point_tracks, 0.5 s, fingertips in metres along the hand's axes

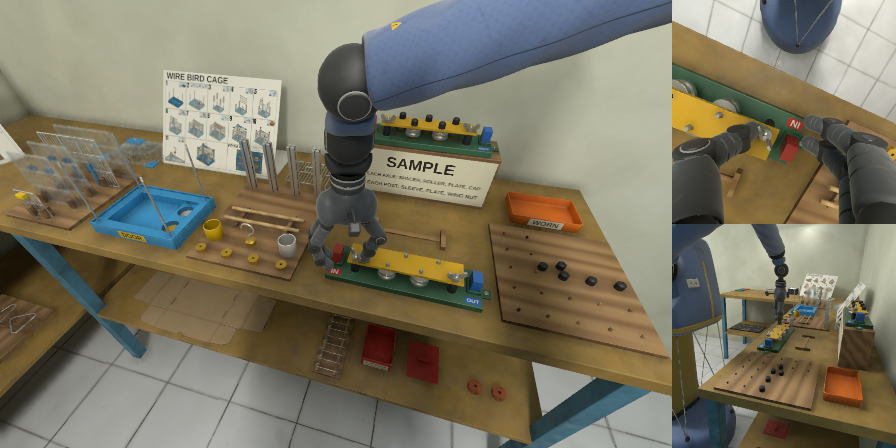R 19 66 641, 0 75 66, -100 5 -6, 56, tips 0 -43 177, 15 35 178, -15 35 178. Camera 544, 0 -74 -67
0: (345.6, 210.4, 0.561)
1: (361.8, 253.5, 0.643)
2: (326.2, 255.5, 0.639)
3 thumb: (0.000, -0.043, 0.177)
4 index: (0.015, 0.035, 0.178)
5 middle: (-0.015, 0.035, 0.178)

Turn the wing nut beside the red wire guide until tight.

0: (341.1, 212.9, 0.557)
1: (354.9, 256.2, 0.638)
2: (325.2, 257.6, 0.635)
3 thumb: (0.000, -0.027, 0.174)
